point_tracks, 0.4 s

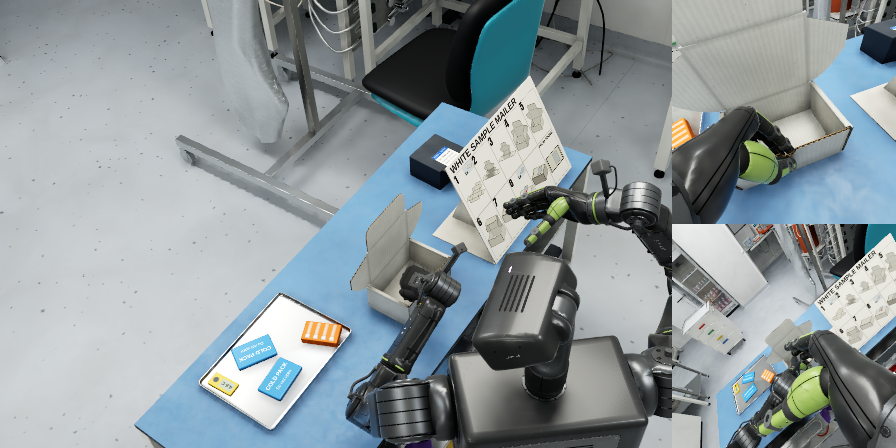R 350 -2 1505, -83 51 22, -13 -56 82, 96, tips 15 -12 123, 21 106 124, 4 106 125, -13 107 122, -28 104 102. L 222 152 1918, 36 33 87, 79 39 -47, 1, tips 15 -36 125, 21 -52 126, 4 -53 125, -13 -51 122, -28 -52 110. Base. Camera 1593, -11 -67 -73
0: (575.2, 188.9, 1.479)
1: (528.7, 239.3, 1.458)
2: (509.4, 205.5, 1.553)
3: (0.015, -0.012, 0.123)
4: (0.021, 0.106, 0.124)
5: (0.004, 0.106, 0.125)
6: (-0.013, 0.107, 0.122)
7: (-0.028, 0.104, 0.102)
10: (413.2, 271.7, 1.814)
11: (430.4, 287.4, 1.913)
12: (422.9, 283.6, 1.923)
13: (0.015, -0.036, 0.125)
14: (0.021, -0.052, 0.126)
15: (0.004, -0.053, 0.125)
16: (-0.013, -0.051, 0.122)
17: (-0.028, -0.052, 0.110)
base: (0.000, 0.000, 0.000)

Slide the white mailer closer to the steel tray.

0: (575.2, 188.9, 1.479)
1: (528.7, 239.4, 1.458)
2: (509.4, 205.5, 1.553)
10: (404.7, 280.2, 1.798)
11: (424.5, 297.7, 1.893)
12: (418.3, 293.2, 1.904)
13: (0.016, -0.051, 0.120)
14: (0.020, -0.043, 0.123)
15: (0.004, -0.052, 0.124)
16: (-0.012, -0.048, 0.121)
17: (-0.027, -0.049, 0.109)
